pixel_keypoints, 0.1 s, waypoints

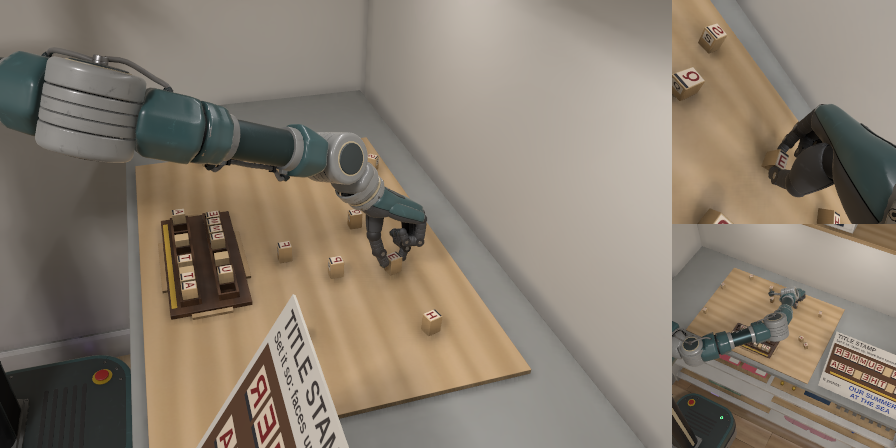R 93 50 974, 6 89 45, 87 -27 41, 9, tips 15 28 125, 15 61 126, 7 44 73, -10 40 65, -21 39 59. Base. Camera 643, 1 -82 -58

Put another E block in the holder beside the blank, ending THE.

R556438497552544499562538495t502514496i503487495m500500497r500500498l501500497 B500499500
